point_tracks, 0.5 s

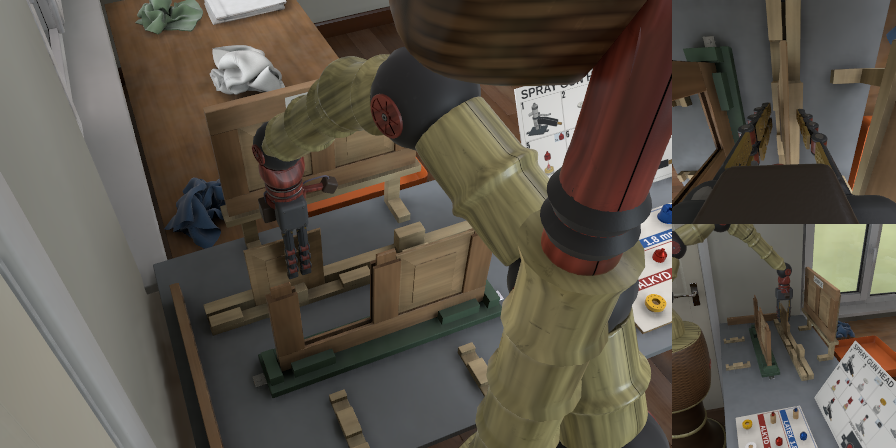R -80 65 1210, 4 70 72, -36 -66 66, 41. Camera 1841, -4 -69 -72
0: (287.2, 212.8, 1.124)
1: (298.3, 268.2, 1.189)
2: (288.3, 246.1, 1.230)

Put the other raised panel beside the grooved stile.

0: (287.2, 212.9, 1.124)
1: (294.9, 260.8, 1.203)
2: (291.5, 253.2, 1.217)
